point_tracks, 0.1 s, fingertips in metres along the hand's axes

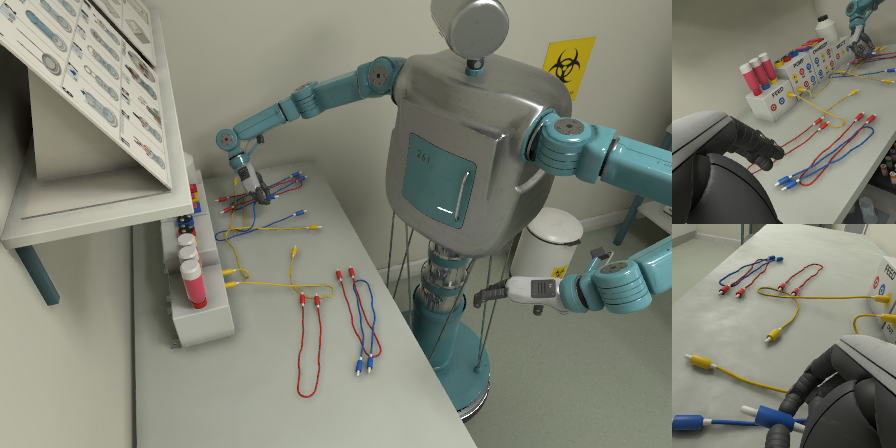R -209 -75 1522, 51 60 62, 8 68 -73, 3, tips 18 34 106, 18 57 108, 6 45 62. L 339 159 947, -9 48 88, 98 20 -1, 96, tips 15 12 123, 21 -106 124, 4 -106 125. Base. Camera 978, 0 -77 -64
0: (244.8, 174.2, 1.448)
1: (268.8, 197.1, 1.530)
2: (268.6, 201.6, 1.514)
3 thumb: (0.018, 0.034, 0.106)
4 index: (0.018, 0.057, 0.108)
5 middle: (0.006, 0.045, 0.062)
10: (534.9, 281.2, 0.842)
11: (536.5, 309.9, 0.946)
12: (478.4, 297.7, 0.948)
13 thumb: (0.015, 0.012, 0.123)
14 index: (0.021, -0.106, 0.124)
15 middle: (0.004, -0.106, 0.125)
base: (0.000, 0.000, 0.000)

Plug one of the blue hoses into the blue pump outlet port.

0: (244.9, 174.3, 1.448)
1: (268.8, 197.3, 1.530)
2: (268.7, 201.4, 1.515)
3 thumb: (0.018, 0.038, 0.104)
4 index: (0.019, 0.052, 0.105)
10: (534.8, 281.4, 0.842)
11: (536.5, 310.0, 0.946)
12: (478.4, 297.8, 0.948)
base: (0.004, 0.008, 0.000)
